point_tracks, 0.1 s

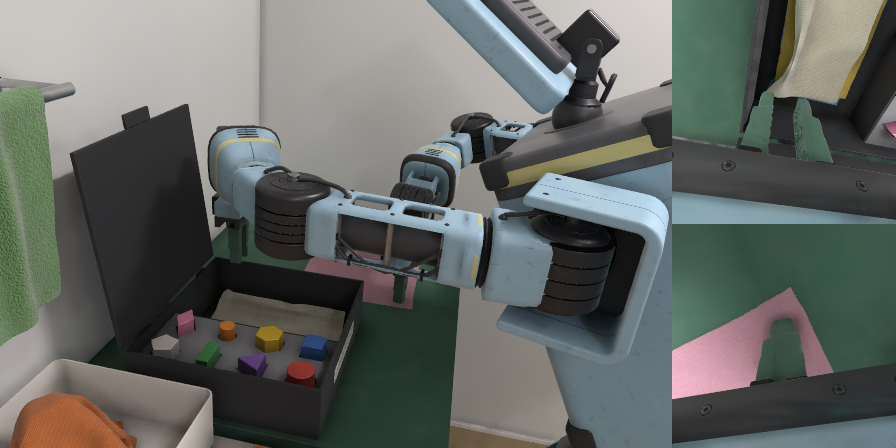R 130 149 1220, -7 91 40, -44 33 -83, 0. L -182 54 1106, -5 92 40, -22 38 -90, 20. Base. Camera 629, 6 -91 -40
0: (404.7, 243.0, 1.172)
1: (399.8, 293.2, 1.228)
2: (396.3, 297.4, 1.212)
10: (237.2, 192.0, 1.058)
11: (233.9, 256.7, 1.087)
12: (241.8, 247.6, 1.124)
base: (0.000, 0.000, 0.000)

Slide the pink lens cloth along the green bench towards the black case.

0: (411.7, 248.4, 1.156)
1: (406.7, 299.0, 1.212)
2: (403.3, 303.4, 1.195)
10: (237.2, 192.1, 1.058)
11: (233.9, 256.8, 1.087)
12: (241.8, 247.6, 1.124)
